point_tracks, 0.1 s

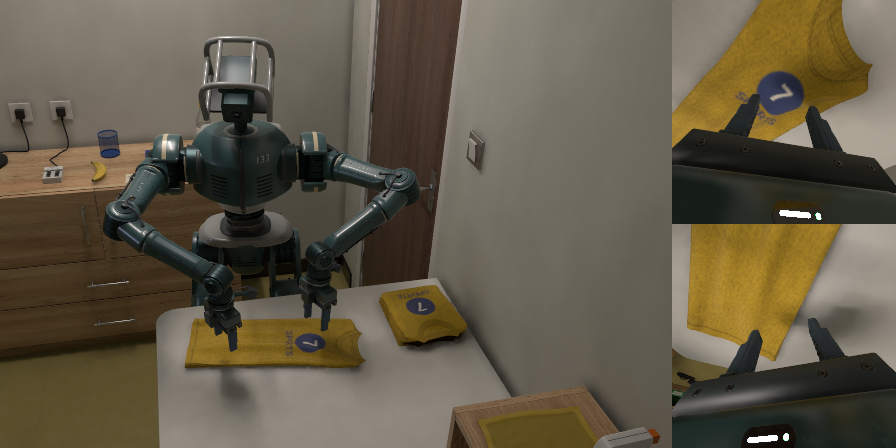R -293 304 1818, -1 80 60, 63 47 -61, 63. L -55 267 1901, -6 88 47, 64 40 -65, 63. Base. Camera 2077, 3 -86 -51
0: (220.5, 304.7, 1.746)
1: (216.5, 328.5, 1.844)
2: (233.2, 346.5, 1.793)
10: (317.2, 282.8, 1.844)
11: (324.5, 326.3, 1.873)
12: (305.9, 311.6, 1.928)
base: (0.000, 0.000, 0.000)

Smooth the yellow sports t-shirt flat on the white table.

0: (227.4, 306.4, 1.746)
1: (221.2, 330.4, 1.842)
2: (241.5, 346.7, 1.798)
10: (311.0, 279.8, 1.860)
11: (319.9, 322.7, 1.890)
12: (298.7, 310.0, 1.938)
